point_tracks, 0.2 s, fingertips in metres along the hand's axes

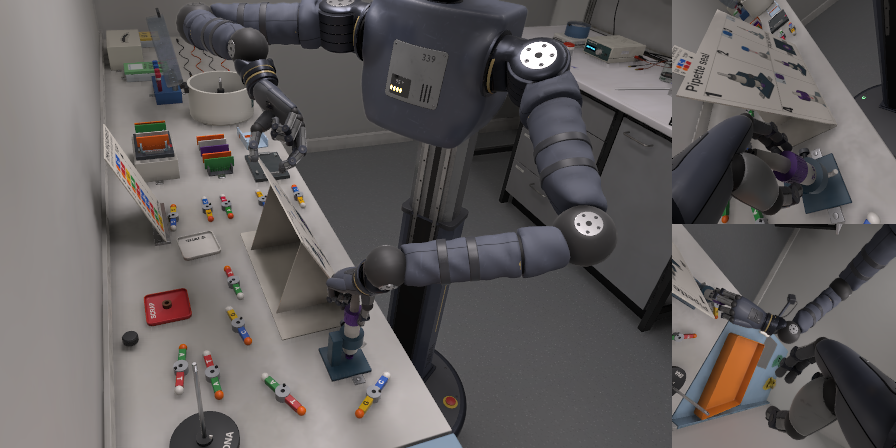R -117 -113 949, -27 91 -32, 96 29 2, 37, tips 15 20 124, 24 72 126, 6 73 125, -10 40 66, -22 39 60. L 36 174 1076, -4 82 57, 50 51 -70, 39, tips 15 -20 124, 24 -74 126, 6 -74 126, -10 -40 64, -21 -39 59. Base. Camera 902, 6 -82 -57
0: (289.2, 102.0, 0.987)
1: (253.3, 154.1, 0.948)
2: (284.4, 163.6, 0.949)
3 thumb: (0.015, 0.020, 0.124)
4 index: (0.024, 0.072, 0.126)
5 middle: (0.006, 0.073, 0.125)
6 ring: (-0.010, 0.040, 0.066)
7 little: (-0.022, 0.039, 0.060)
10: (357.0, 263.5, 1.008)
11: (361.0, 319.6, 1.055)
12: (345.5, 301.1, 1.097)
13 thumb: (0.015, -0.020, 0.124)
14 index: (0.024, -0.074, 0.126)
15 middle: (0.006, -0.074, 0.126)
16 ring: (-0.010, -0.040, 0.064)
17 little: (-0.021, -0.039, 0.059)
base: (0.000, 0.000, 0.000)

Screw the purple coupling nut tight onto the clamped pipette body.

0: (289.3, 101.9, 0.987)
1: (253.4, 153.9, 0.949)
2: (284.4, 163.4, 0.950)
4 index: (0.024, 0.073, 0.126)
5 middle: (0.006, 0.072, 0.125)
6 ring: (-0.010, 0.040, 0.067)
10: (357.8, 263.4, 1.008)
11: (365.6, 316.6, 1.063)
12: (341.1, 303.5, 1.090)
16 ring: (-0.010, -0.041, 0.065)
17 little: (-0.021, -0.039, 0.060)
